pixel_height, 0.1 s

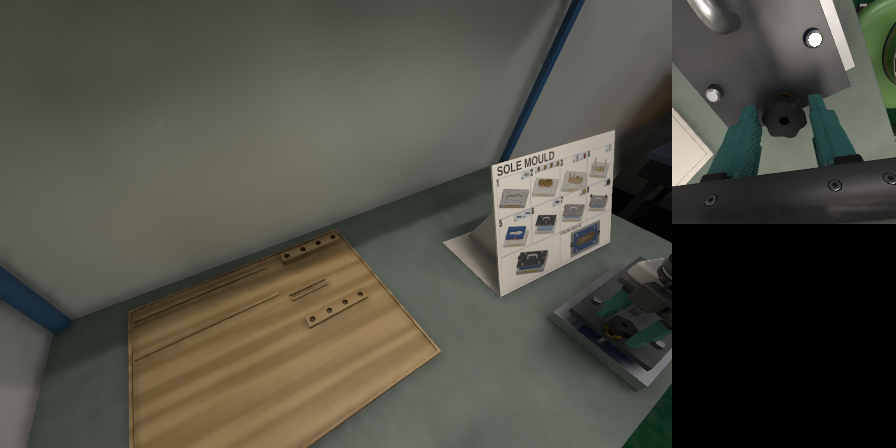R 500 442 227, 0 100 0, 18 0 -98, 44. Base. Head -35 42. Camera 539, 0 67 74, 100 0 0

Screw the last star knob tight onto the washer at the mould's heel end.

R623324098500442500500 B500500500 E501500
